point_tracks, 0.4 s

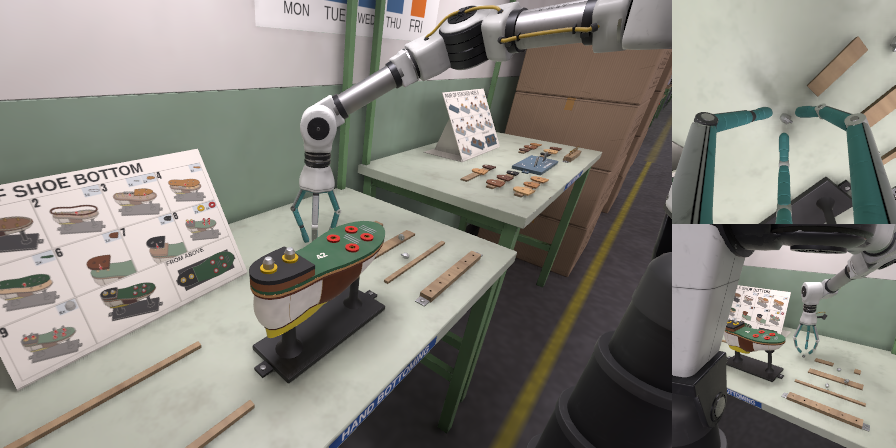R -53 45 887, -5 89 45, 87 26 -42, 37, tips 0 -25 199, 22 12 200, -22 13 200. Base. Camera 482, 5 -89 -45
0: (315.5, 196.9, 0.833)
1: (304.9, 237.3, 0.899)
2: (323.8, 243.7, 0.875)
3: (0.000, -0.025, 0.199)
4: (0.022, 0.012, 0.200)
5: (-0.022, 0.013, 0.200)
base: (0.000, 0.000, 0.000)

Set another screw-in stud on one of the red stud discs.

0: (313.4, 206.0, 0.840)
1: (306.2, 246.0, 0.904)
2: (318.4, 251.1, 0.885)
3: (0.000, -0.015, 0.198)
4: (0.010, 0.006, 0.198)
5: (-0.011, 0.007, 0.198)
